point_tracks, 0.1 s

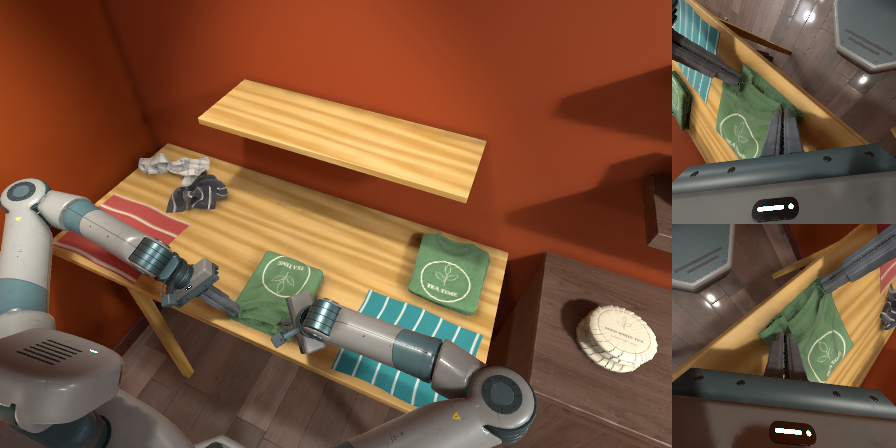R -123 254 1046, -39 25 89, -29 -95 14, 3. L -267 221 1072, 55 57 61, -80 57 18, 3. Base. Camera 983, 2 -67 -74
0: (301.4, 321.5, 0.939)
1: (287.7, 327.7, 1.044)
2: (285.2, 318.7, 1.047)
10: (197.8, 286.0, 0.998)
11: (229.0, 310.3, 1.074)
12: (235.6, 305.6, 1.070)
base: (0.000, 0.000, 0.000)

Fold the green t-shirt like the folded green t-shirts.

0: (302.5, 325.8, 0.932)
1: (288.6, 331.3, 1.037)
2: (286.3, 322.8, 1.040)
10: (196.1, 286.3, 0.999)
11: (227.7, 310.3, 1.074)
12: (233.7, 306.1, 1.071)
